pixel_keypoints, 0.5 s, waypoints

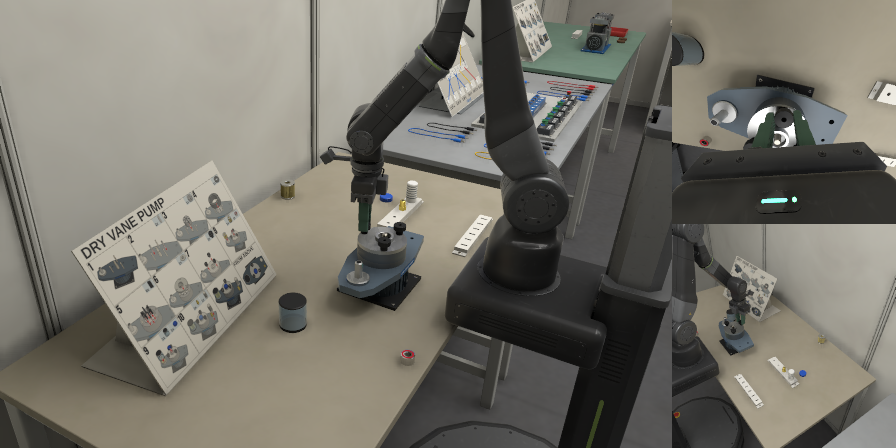R 63 -4 1354, -1 88 48, 21 -47 86, 26. Base. Camera 799, 1 -88 -48

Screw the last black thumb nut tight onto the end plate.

R530421500520497513535495488 B500500500
